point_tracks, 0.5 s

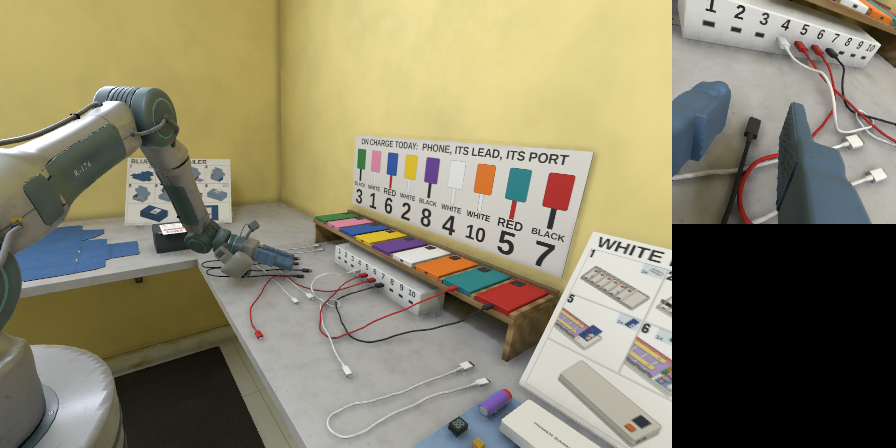R -133 114 931, 94 33 10, 5 16 -99, 40. Base. Camera 426, 4 -96 -28
0: (247.2, 249.7, 0.919)
1: (289.1, 260.5, 0.960)
2: (287.1, 266.4, 0.902)
base: (0.000, 0.000, 0.000)

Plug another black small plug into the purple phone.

0: (260.5, 257.3, 0.940)
1: (300.7, 268.8, 0.970)
2: (300.0, 272.6, 0.934)
